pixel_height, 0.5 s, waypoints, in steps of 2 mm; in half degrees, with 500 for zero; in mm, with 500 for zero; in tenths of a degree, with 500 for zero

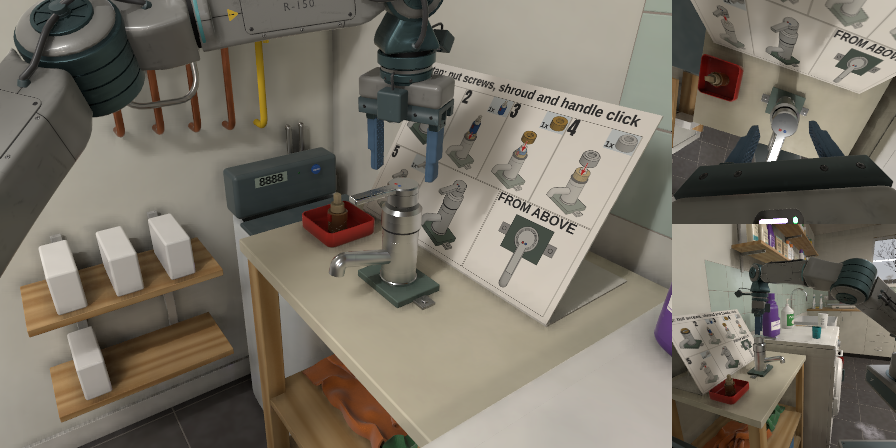R 89 262 650, 4 100 7, 83 1 -55, 70. Base. Camera 1235, 0 47 88, 100 1 0

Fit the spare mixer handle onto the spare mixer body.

R388153499527509478517 B500500500
